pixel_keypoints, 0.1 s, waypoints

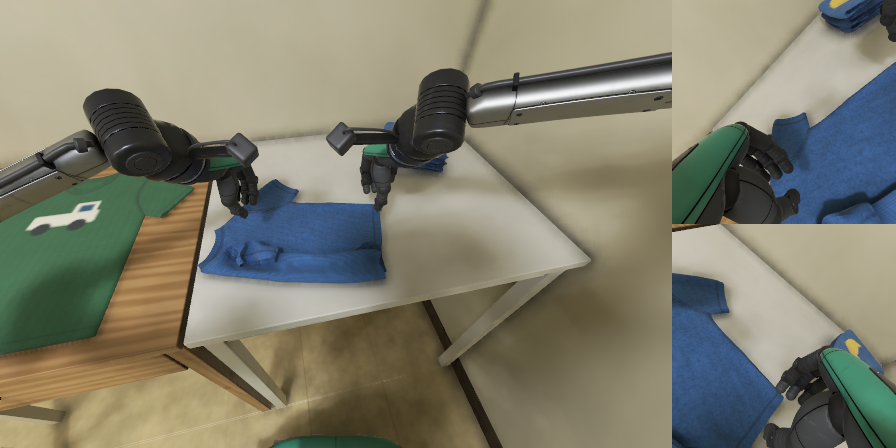R 71 -53 473, 0 68 73, -22 -71 67, 34, tips 15 22 124, 21 72 126, 4 72 126, -13 72 122, -28 75 110. L -162 -31 458, 5 68 74, -13 74 -67, 18, tips 16 -33 122, 21 -65 124, 4 -67 124, -12 -70 121, -28 -72 109. Base. Head 0 34. Camera 405, 0 -67 -74

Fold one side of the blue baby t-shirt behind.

R545366502541472496532442504t500500500i500500500m500500500r500500500l500500500 L380405465402510458412479479t499509501i500496502m500498501r500500500l500500500 B500500500 E497500
